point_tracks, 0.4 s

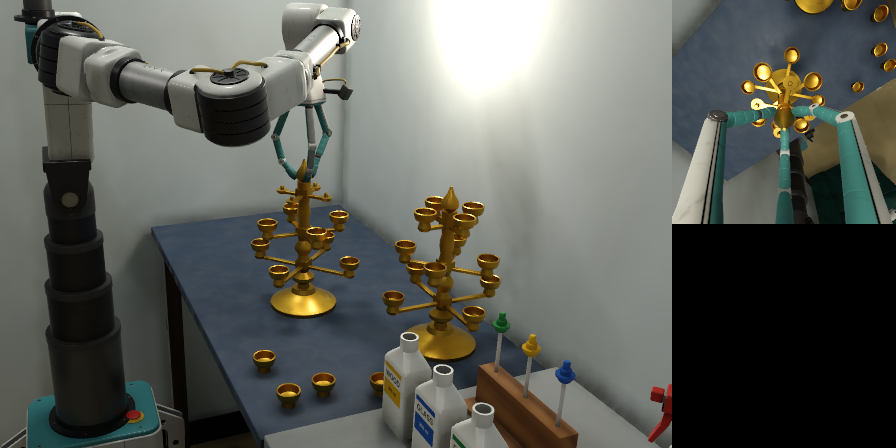R -63 -99 1478, -2 94 35, -69 24 -68, 25, tips 0 -18 198, 16 10 198, -16 11 199. Base. Camera 719, 2 -94 -35
0: (303.8, 114.2, 1.436)
1: (311.6, 171.3, 1.494)
2: (295.3, 175.7, 1.463)
3: (0.000, -0.018, 0.198)
4: (0.016, 0.010, 0.198)
5: (-0.016, 0.011, 0.199)
base: (0.000, 0.000, 0.000)

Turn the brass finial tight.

0: (303.2, 116.8, 1.439)
1: (315.7, 175.1, 1.488)
2: (290.5, 176.5, 1.476)
3: (0.000, 0.012, 0.186)
4: (-0.025, -0.010, 0.177)
5: (0.024, -0.016, 0.177)
